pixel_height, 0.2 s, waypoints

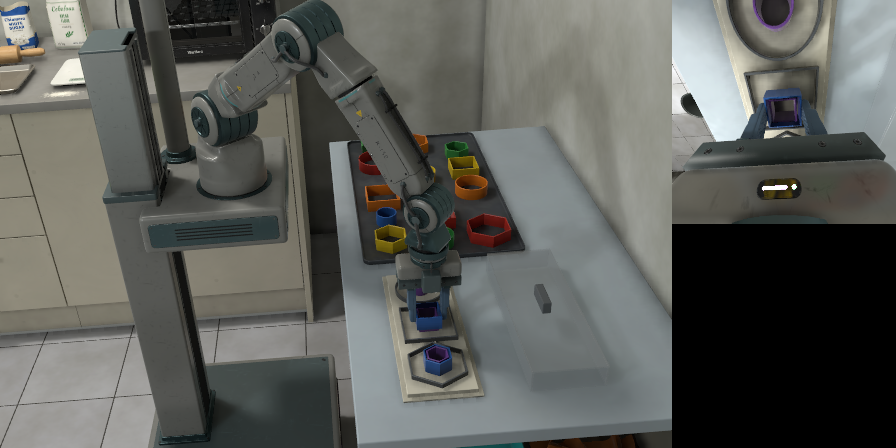R 114 907 1148, -1 100 0, 100 1 5, 45. Base. Camera 949, -3 52 85, 100 6 0

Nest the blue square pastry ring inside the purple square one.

R427315035500500500497 B500500500
